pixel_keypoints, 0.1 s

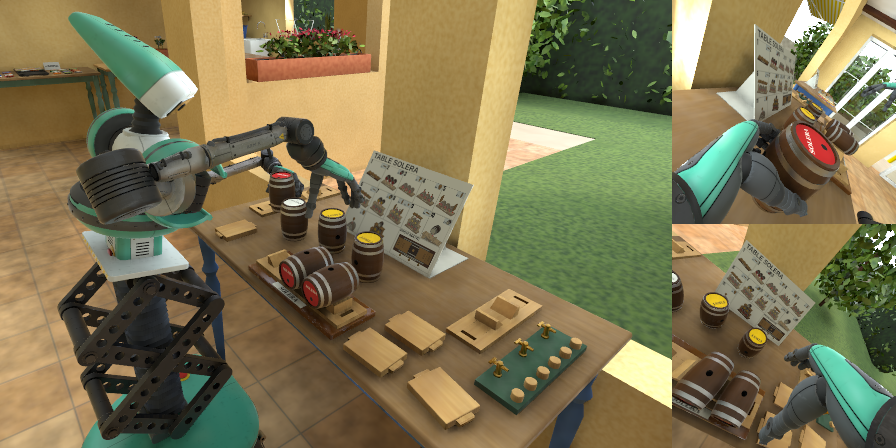R -14 -39 995, -2 90 44, 78 -27 57, 96, tips 15 -12 123, 21 106 124, 4 106 125, -13 107 122, -28 104 102. L -189 -121 1566, -10 72 -68, -99 -6 8, 88, tips 14 8 124, 21 -95 125, 3 -95 125, -13 -93 121, -28 -90 109. Base. Camera 712, 2 -90 -44

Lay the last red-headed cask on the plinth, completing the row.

R494398500 L458402488439433489465435489t501453500i500528499m501515499r500507501l500500500 B500500500
